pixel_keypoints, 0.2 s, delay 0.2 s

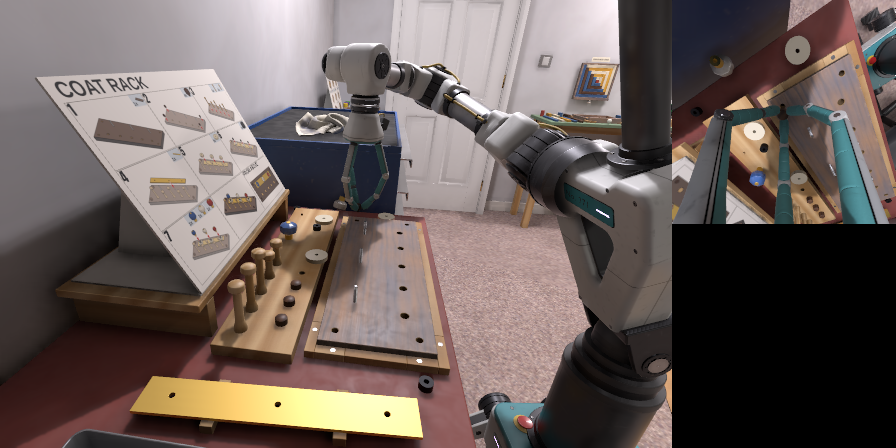R 53 -46 812, -3 91 42, 37 40 -84, 12, tips 0 -13 199, 10 6 199, -11 7 200. Base. Camera 362, 3 -91 -42

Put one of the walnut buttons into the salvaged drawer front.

R524403511519477504523482516t500512496i487492495m514489494 B500500500
